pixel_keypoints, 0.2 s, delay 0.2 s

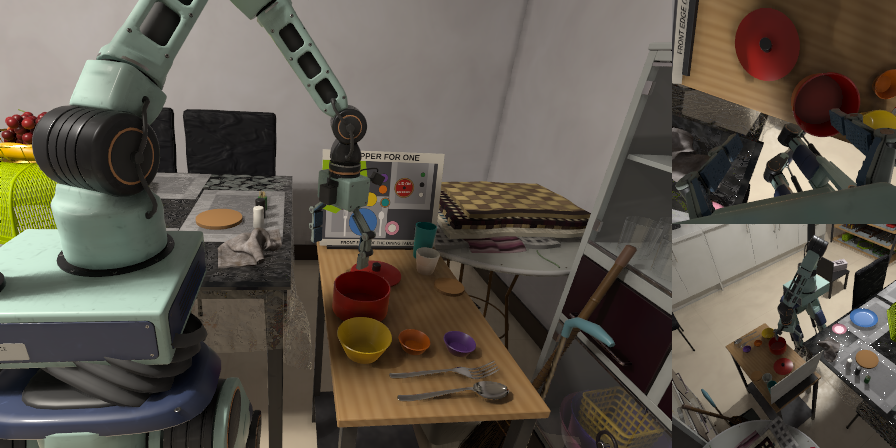R 4 65 846, -7 91 40, 66 34 -67, 138. Base. Camera 1248, 6 -91 -41

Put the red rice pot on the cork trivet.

R529486441499543447552590440 B500500500
